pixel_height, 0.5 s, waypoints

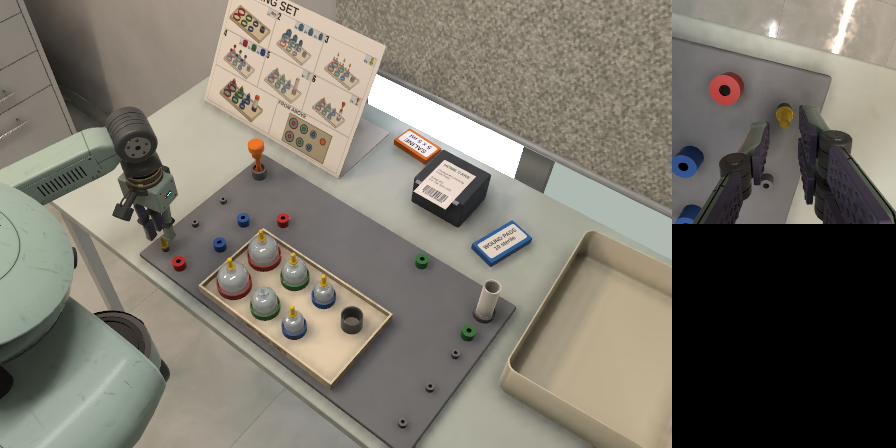R -330 973 789, 0 100 0, -90 0 43, 22. Base. Camera 1044, 0 77 64, 100 0 0

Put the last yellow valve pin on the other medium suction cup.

R163235048500500500478 B500500500
